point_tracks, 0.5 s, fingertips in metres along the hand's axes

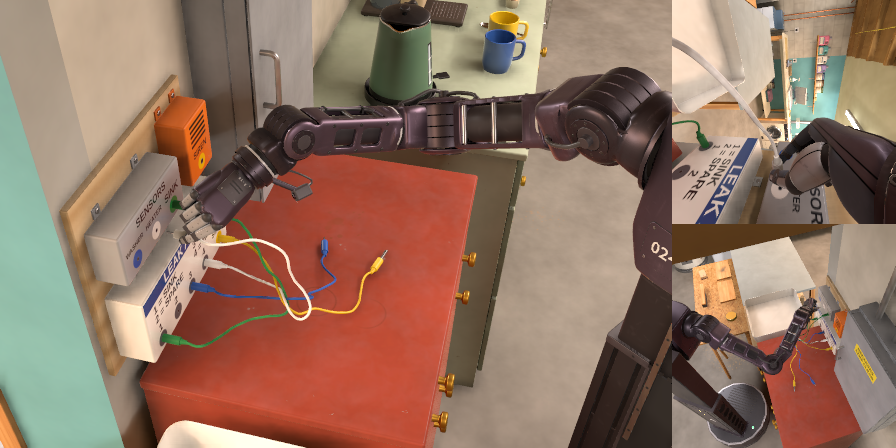R -206 14 1075, -73 47 49, -24 50 -83, 2, tips 13 29 104, 13 50 106, 6 38 53, -8 36 47, -18 35 43. Base. Camera 991, 0 -75 -66
0: (245.8, 190.5, 1.016)
1: (191.1, 228.9, 1.084)
2: (184.8, 237.0, 1.066)
3 thumb: (0.013, 0.029, 0.104)
4 index: (0.013, 0.050, 0.106)
5 middle: (0.006, 0.038, 0.053)
6 ring: (-0.008, 0.036, 0.047)
7 little: (-0.018, 0.035, 0.043)
base: (0.000, 0.000, 0.000)

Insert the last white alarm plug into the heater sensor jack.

0: (233.1, 187.6, 1.022)
1: (179.0, 226.7, 1.089)
2: (173.3, 233.9, 1.072)
3 thumb: (0.015, 0.041, 0.100)
4 index: (0.015, 0.038, 0.102)
6 ring: (-0.009, 0.035, 0.047)
7 little: (-0.018, 0.034, 0.044)
